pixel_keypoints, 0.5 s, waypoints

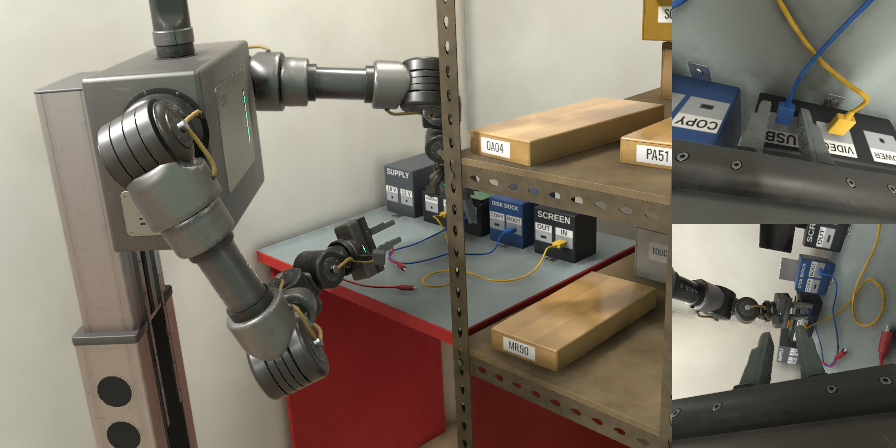R 110 18 1632, 68 -32 66, 37 93 6, 26. L 309 -20 1951, 34 80 50, -62 -21 75, 31. Base. Camera 698, -9 -94 -32

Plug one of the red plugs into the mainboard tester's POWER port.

L607402489613464486628468490 B500500500
